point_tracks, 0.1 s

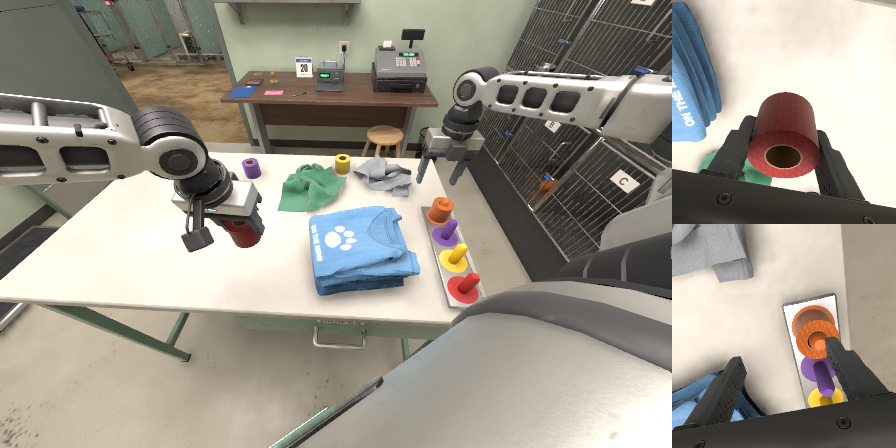R 258 -117 576, -3 68 74, 100 6 -2, 75. L -179 6 435, 3 46 89, -99 -9 7, 52. Base. Head -29 49. Camera 1326, 0 -66 -75
0: (455.2, 132.1, 0.488)
1: (416.9, 176.7, 0.577)
2: (454.3, 178.6, 0.575)
10: (211.0, 189.9, 0.329)
11: (225.4, 224.6, 0.438)
12: (260.9, 227.8, 0.433)
base: (0.000, 0.000, 0.000)
head: (-0.498, 0.850)

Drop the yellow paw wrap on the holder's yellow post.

0: (437.6, 129.1, 0.492)
1: (400.9, 170.2, 0.589)
2: (436.9, 171.7, 0.591)
10: (210.9, 189.8, 0.329)
11: (226.3, 224.6, 0.438)
12: (259.9, 227.7, 0.433)
head: (-0.496, 0.850)
